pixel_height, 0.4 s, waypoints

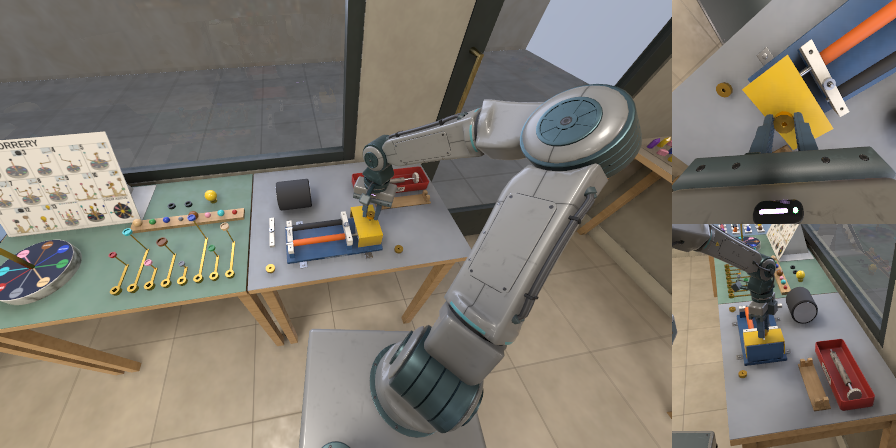R 108 588 502, 0 100 -1, -94 0 34, 26. Base. Camera 695, 0 79 62, 100 0 0

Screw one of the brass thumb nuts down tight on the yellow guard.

R370214103500501500474 B500500500
